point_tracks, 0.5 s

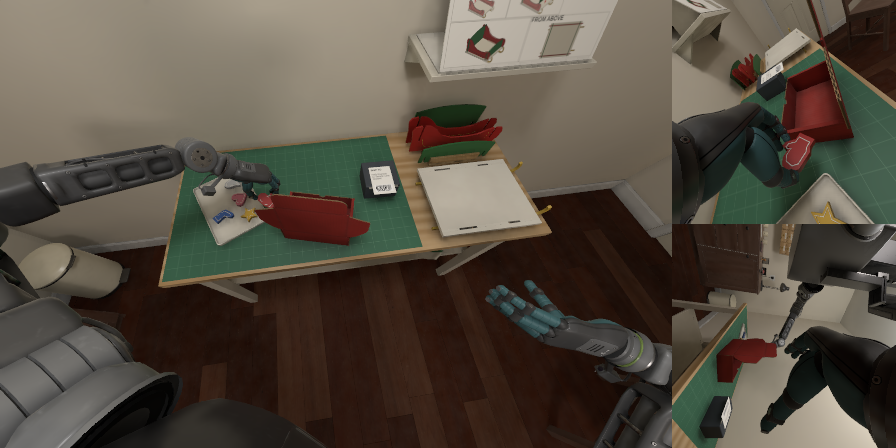R 347 133 438, -37 -60 71, -91 10 -39, 96, tips 15 -12 123, 21 106 124, 4 106 125, -13 107 122. L -221 -94 704, -1 43 90, -95 28 -14, 40, tips 15 -15 124, 24 -73 126, 6 -66 125, -10 -43 56. Base. Camera 705, 0 -44 -90
0: (583.9, 353.1, 0.353)
1: (529.5, 284.9, 0.461)
2: (493.6, 298.2, 0.415)
3: (0.015, -0.012, 0.123)
4: (0.021, 0.106, 0.124)
5: (0.004, 0.106, 0.125)
6: (-0.013, 0.107, 0.122)
10: (252.1, 168.4, 0.596)
11: (255.0, 195.7, 0.700)
12: (274.0, 190.6, 0.709)
13: (0.015, -0.015, 0.124)
14: (0.024, -0.073, 0.126)
15: (0.006, -0.066, 0.125)
16: (-0.010, -0.043, 0.056)
base: (0.000, 0.000, 0.000)

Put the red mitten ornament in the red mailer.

0: (584.0, 353.1, 0.353)
1: (529.6, 284.9, 0.461)
2: (493.7, 298.2, 0.415)
10: (295.2, 174.5, 0.588)
11: (294.5, 197.0, 0.699)
12: (308.4, 200.0, 0.694)
13: (0.016, -0.024, 0.123)
14: (0.023, -0.064, 0.124)
15: (0.006, -0.064, 0.123)
16: (-0.011, -0.042, 0.056)
